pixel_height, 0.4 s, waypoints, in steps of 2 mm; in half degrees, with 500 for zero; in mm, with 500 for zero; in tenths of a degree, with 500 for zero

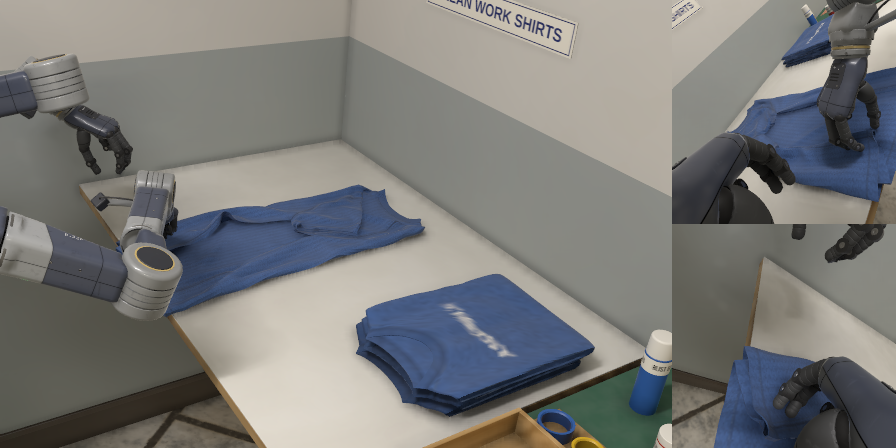R -324 865 1443, -1 100 5, -20 -5 98, 37, tips 15 21 124, 24 73 125, 6 73 125, -10 40 66, -21 39 60. L -438 745 1576, 21 98 -2, -97 21 12, 38, tips 15 -20 124, 24 -73 126, 6 -73 125, -10 -40 66, -21 -39 60. Base. Camera 1692, 3 47 88, 100 -7 0

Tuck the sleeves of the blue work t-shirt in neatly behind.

R151252410495500499500t500500500i500500500m500500500r500500500l501500499 L107166474500500500501t500500500i500500500m500500501l500500500 B500500500
